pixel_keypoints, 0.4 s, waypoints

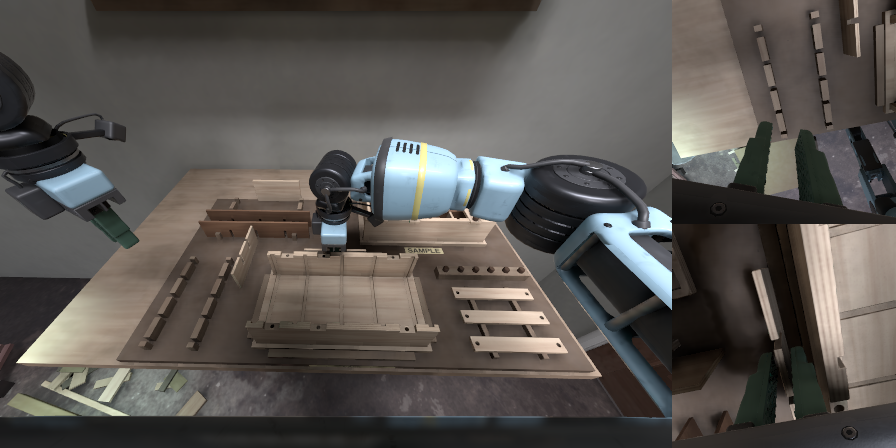R -3 68 530, 0 71 70, -2 70 -71, 14. L -338 19 352, 0 71 70, 90 31 -32, 22. Base. Head 0 45. Camera 1369, 0 -71 -71

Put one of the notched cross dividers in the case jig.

R497486500498534500498551500 L219416500 B500500500 E501500
